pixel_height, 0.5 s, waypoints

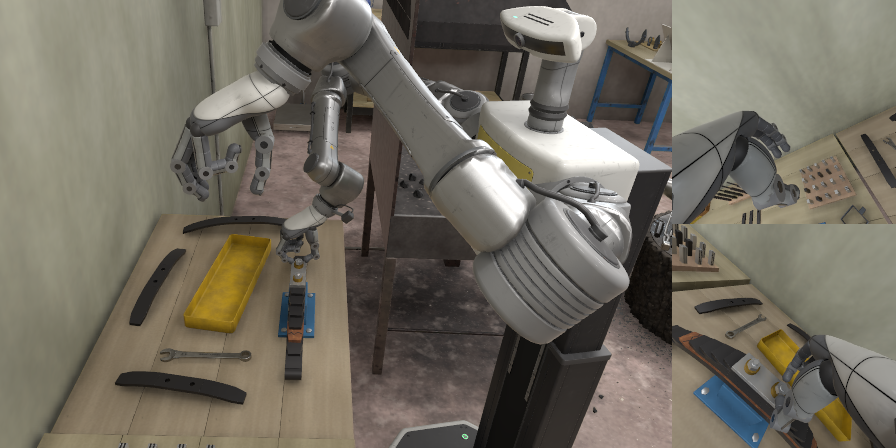R -53 790 1120, 2 100 0, -99 2 -17, 11, tips 17 31 122, 18 71 123, 7 47 80, -11 44 72. L -116 315 606, 0 100 0, 98 0 19, 49, tips 13 -18 134, 25 -83 135, 6 -83 135, -11 -44 71. Base. Camera 939, 3 52 86, 100 -5 0

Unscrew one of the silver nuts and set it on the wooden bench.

R299261148501638501501t501501500i501500500m500500499r500500500 L228183623500500500499t500500500i500500500m500500500r500500500 B500500500
